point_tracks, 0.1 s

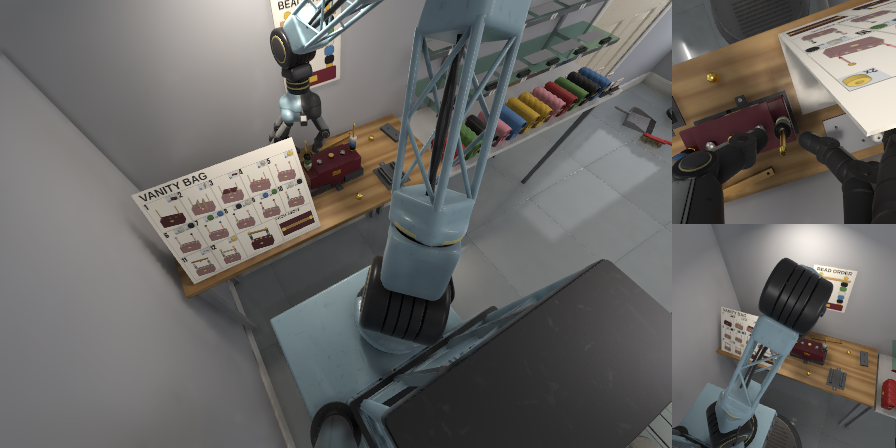R -95 -238 856, 2 65 76, -99 11 -7, 35, tips 0 -31 176, 30 114 166, 0 27 178, -30 110 168. Camera 799, 0 -51 -86
0: (300.1, 109.1, 0.764)
1: (313.3, 145.5, 0.858)
2: (295.7, 147.1, 0.854)
3: (0.000, -0.031, 0.176)
4: (0.030, 0.114, 0.166)
5: (0.000, 0.027, 0.178)
6: (-0.030, 0.110, 0.168)

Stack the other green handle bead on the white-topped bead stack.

0: (297.8, 103.8, 0.764)
1: (310.9, 140.6, 0.858)
2: (293.4, 142.6, 0.852)
3: (0.000, -0.030, 0.176)
4: (0.030, 0.124, 0.158)
5: (0.000, 0.028, 0.178)
6: (-0.030, 0.123, 0.158)
